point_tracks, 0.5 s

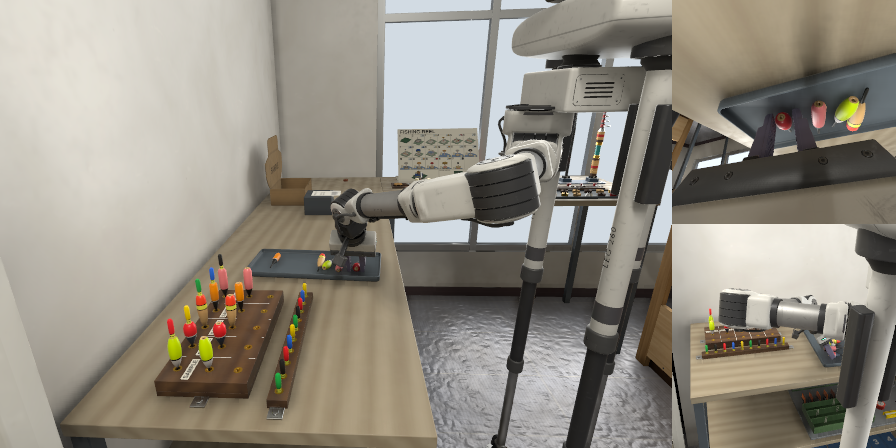R 53 112 1020, 11 67 73, -98 -3 17, 25. Base. Camera 457, -2 -95 -32
0: (351.5, 236.1, 0.932)
1: (363.3, 265.9, 1.016)
2: (346.5, 265.0, 1.024)
base: (0.000, 0.000, 0.000)

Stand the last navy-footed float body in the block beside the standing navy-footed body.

0: (351.5, 235.1, 0.931)
1: (361.7, 264.9, 1.016)
2: (348.0, 264.2, 1.022)
